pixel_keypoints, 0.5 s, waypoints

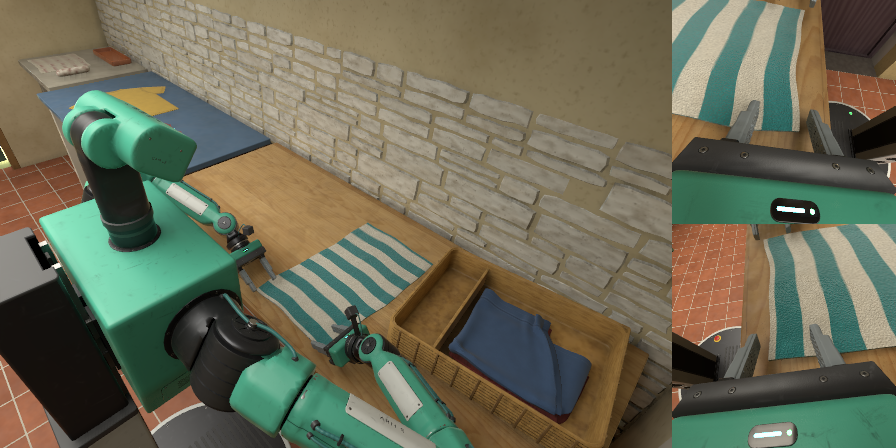R -26 297 1044, -59 4 81, 72 -43 55, 63. L -220 175 1200, 57 82 -11, -72 43 -54, 60. Base. Camera 915, 4 -78 -62

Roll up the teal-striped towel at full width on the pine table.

R517687513477687512500660511 L405539504416598505437578504 B500500500
